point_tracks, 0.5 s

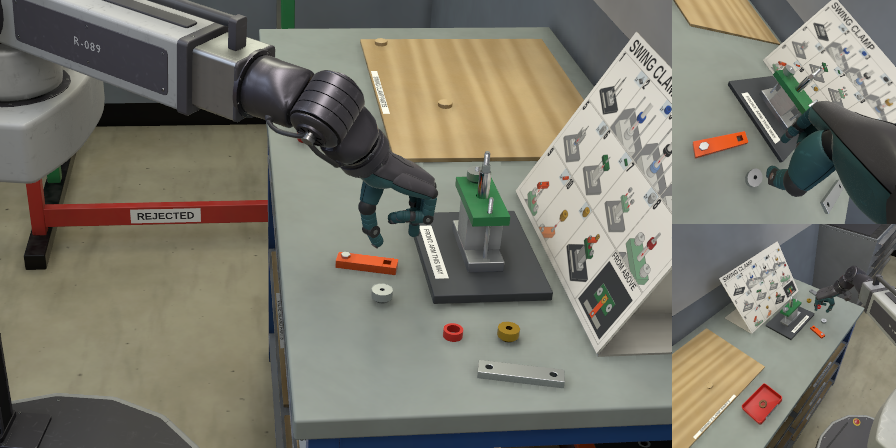R 78 11 1391, -2 87 50, 88 -22 42, 20, tips 15 20 122, 15 75 123, 6 37 87, -9 31 78, -18 32 70. Camera 1661, 3 -86 -50
0: (399.6, 147.6, 1.331)
1: (381.5, 234.9, 1.382)
2: (408.5, 227.9, 1.399)
3: (0.015, 0.020, 0.122)
4: (0.015, 0.075, 0.123)
5: (0.006, 0.037, 0.087)
6: (-0.009, 0.031, 0.078)
7: (-0.018, 0.032, 0.070)

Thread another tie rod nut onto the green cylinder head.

0: (385.8, 184.4, 1.336)
1: (369.8, 271.5, 1.385)
2: (392.8, 261.3, 1.408)
6: (-0.010, 0.032, 0.078)
7: (-0.018, 0.033, 0.071)
